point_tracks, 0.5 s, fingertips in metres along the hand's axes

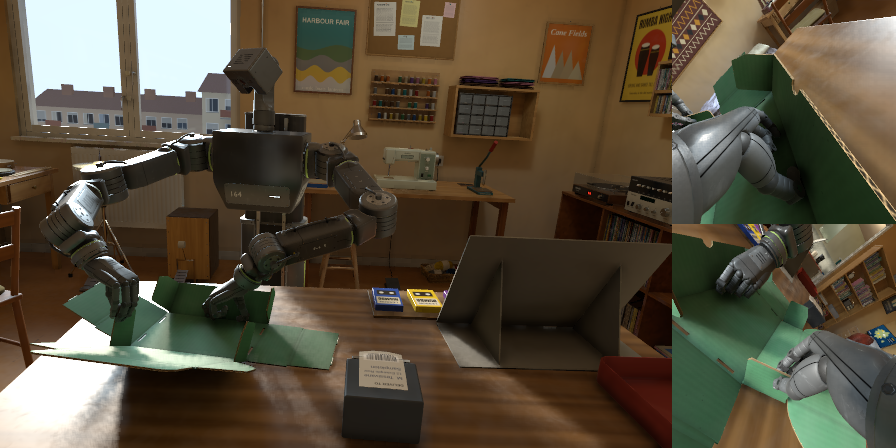R -414 175 890, 2 99 10, 99 0 -15, 0, tips 11 32 104, 17 41 104, 2 42 105, -12 43 103, -24 41 92. L -253 225 1049, -5 97 25, 100 6 -2, 30, tips 14 -10 91, 13 -68 91, 5 -36 63, -8 -34 56, -18 -33 50. Base. Camera 494, 6 -97 -25
0: (118.9, 252.1, 0.878)
1: (118.0, 312.8, 0.892)
2: (127.5, 313.1, 0.889)
3 thumb: (0.011, 0.032, 0.104)
4 index: (0.017, 0.041, 0.104)
5 middle: (0.002, 0.042, 0.105)
6 ring: (-0.012, 0.043, 0.103)
7 little: (-0.024, 0.041, 0.092)
10: (224.2, 271.7, 1.019)
11: (235.6, 321.5, 1.048)
12: (214.2, 320.1, 1.050)
13 thumb: (0.014, -0.010, 0.091)
14 index: (0.013, -0.068, 0.091)
15 middle: (0.005, -0.036, 0.063)
16 ring: (-0.008, -0.034, 0.056)
17 little: (-0.018, -0.033, 0.050)
base: (0.000, 0.000, 0.000)

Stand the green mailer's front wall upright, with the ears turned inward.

0: (132.6, 249.3, 0.918)
1: (128.8, 308.7, 0.921)
2: (138.1, 308.9, 0.918)
3 thumb: (0.015, 0.061, 0.089)
4 index: (0.016, 0.028, 0.096)
5 middle: (0.004, 0.033, 0.100)
6 ring: (-0.010, 0.037, 0.099)
7 little: (-0.023, 0.041, 0.092)
10: (224.5, 274.3, 1.019)
11: (236.1, 323.9, 1.049)
12: (213.8, 322.4, 1.050)
13 thumb: (0.010, -0.009, 0.091)
14 index: (0.012, -0.070, 0.092)
17 little: (-0.017, -0.032, 0.050)
